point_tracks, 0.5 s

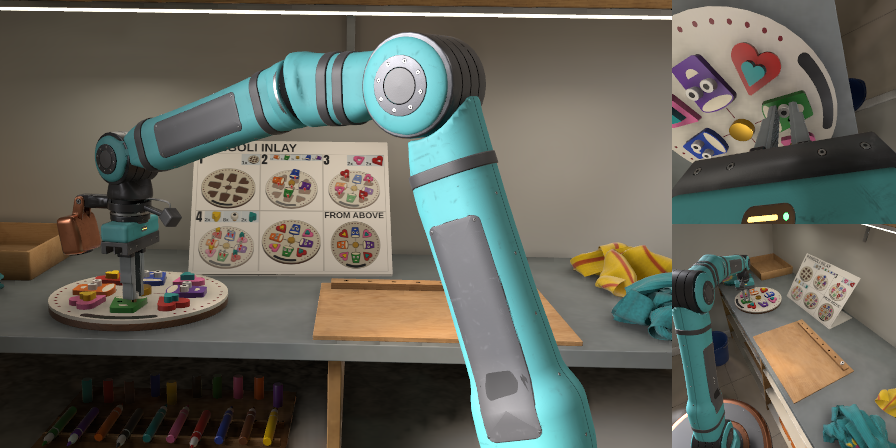R -340 111 1265, -1 98 19, -23 18 -96, 15. Camera 404, 2 -98 -19
0: (129.6, 218.7, 1.242)
1: (137.3, 286.4, 1.281)
2: (127.0, 292.0, 1.248)

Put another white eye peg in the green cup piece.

0: (130.0, 222.8, 1.244)
1: (138.8, 289.6, 1.287)
2: (126.2, 296.6, 1.246)
